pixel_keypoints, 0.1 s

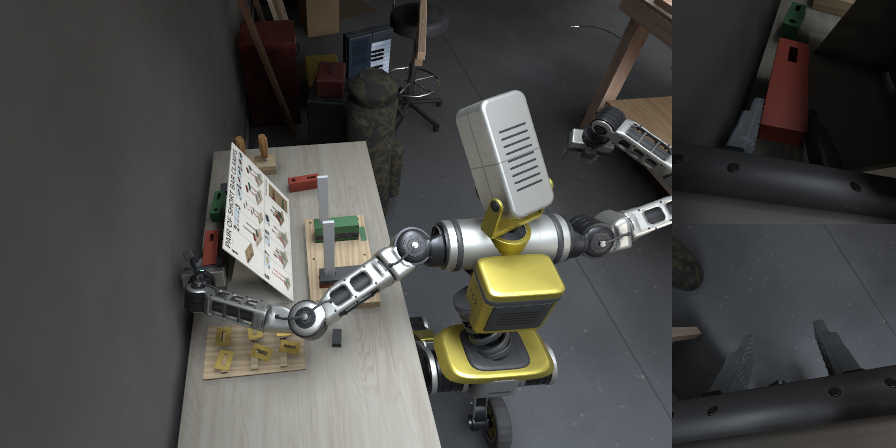R 733 -202 1367, 12 31 94, 96 19 -19, 61. L -366 111 1310, -11 -34 93, 99 -9 8, 42. Base. Camera 1102, -1 -68 -74

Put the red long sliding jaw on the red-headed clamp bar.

R755371500 L365586475377557476369558478 B500500500
